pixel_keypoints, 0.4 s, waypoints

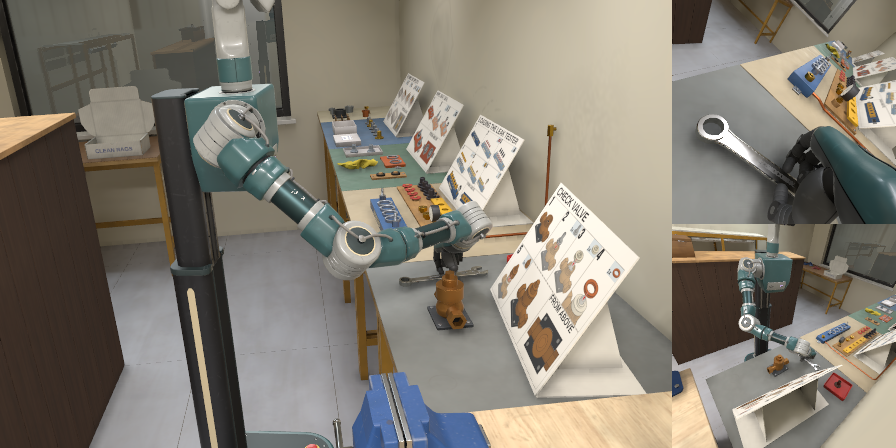R 274 137 1548, 5 92 39, -25 -37 90, 7, tips 18 31 107, 18 61 108, 6 44 65, -10 42 58, -22 41 52. Base. Camera 684, -6 -94 -34

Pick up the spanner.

R608475483608544486605539482t499503498i500494497m500500500r500500500l501499500 B500500500
